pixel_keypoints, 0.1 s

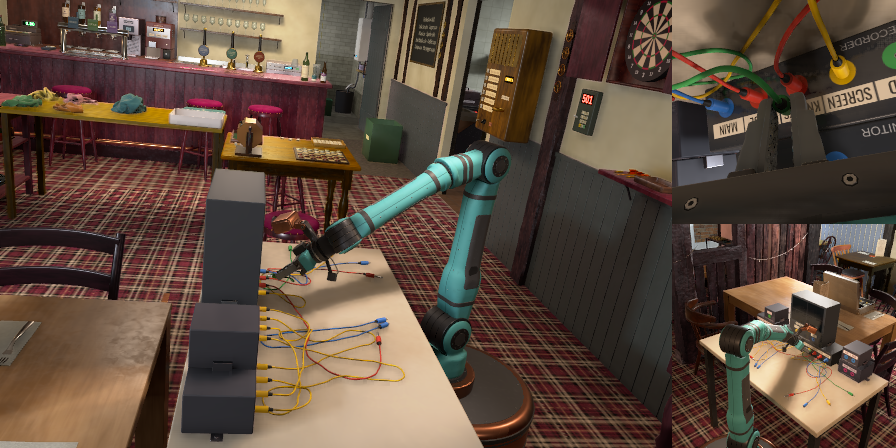R -160 147 1670, -81 51 30, -16 31 -94, 12. Camera 767, 12 -94 -32

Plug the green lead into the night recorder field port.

R477560473442591457441595464
